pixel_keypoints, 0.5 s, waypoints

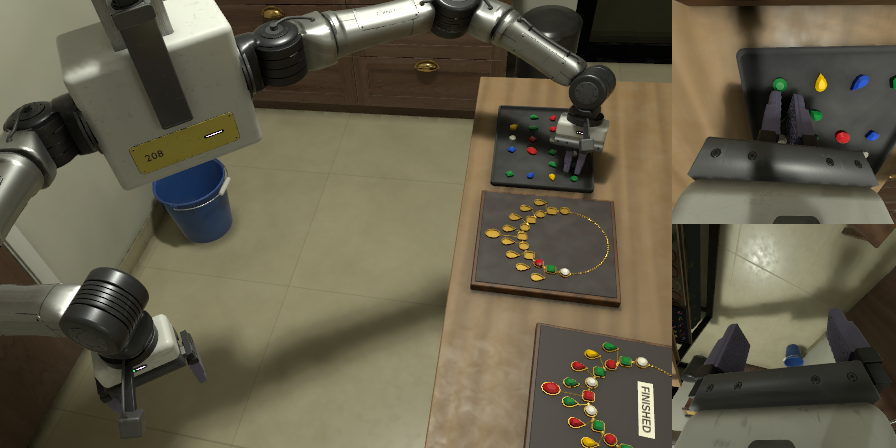R -232 210 784, 13 66 74, -91 37 -18, 94. L 507 -127 1269, 1 82 57, -90 -24 37, 11. Camera 1742, -13 -66 -74

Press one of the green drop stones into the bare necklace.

R289665500 L749320465730400467740404469
